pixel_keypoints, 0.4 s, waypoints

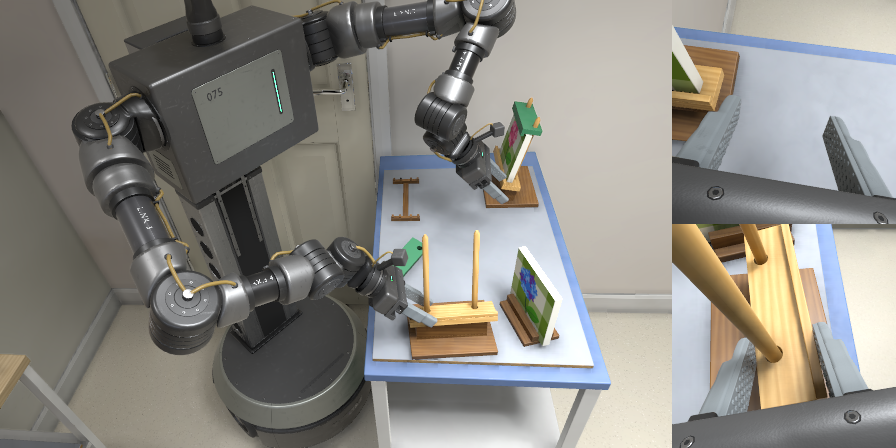R 182 173 989, 83 49 26, -2 50 -87, 46. L 388 -87 1172, 73 53 43, -16 74 -65, 66. Camera 894, -11 -74 -66

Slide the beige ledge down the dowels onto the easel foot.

R538583497585604506590646488 L632399500
